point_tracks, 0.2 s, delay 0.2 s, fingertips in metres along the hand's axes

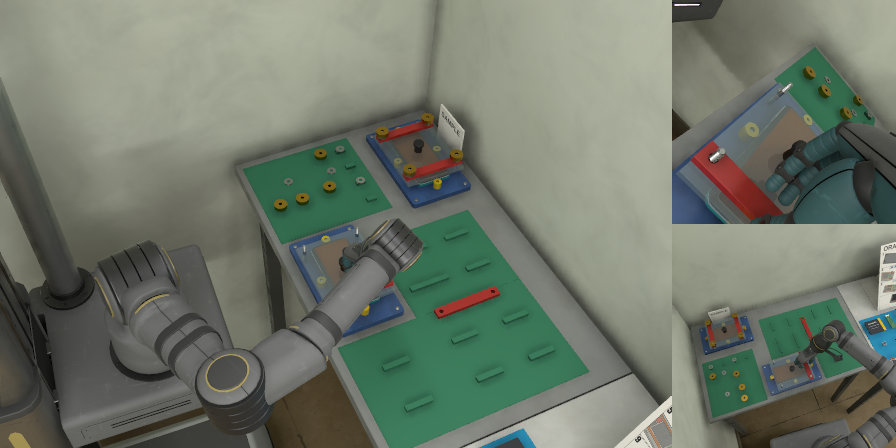R 38 104 1334, 4 72 70, -41 -62 66, 20, tips 12 21 105, 18 53 106, 3 53 106. Base. Camera 1923, 0 -66 -75
0: (356.0, 234.1, 1.250)
1: (362.3, 291.8, 1.321)
2: (352.2, 276.0, 1.347)
3 thumb: (0.012, 0.021, 0.105)
4 index: (0.018, 0.053, 0.106)
5 middle: (0.003, 0.053, 0.106)
base: (0.000, 0.000, 0.000)

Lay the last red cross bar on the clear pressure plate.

0: (362.6, 226.4, 1.236)
1: (369.4, 287.6, 1.302)
2: (357.3, 266.7, 1.337)
3 thumb: (0.012, 0.017, 0.105)
4 index: (0.018, 0.061, 0.105)
5 middle: (0.003, 0.061, 0.106)
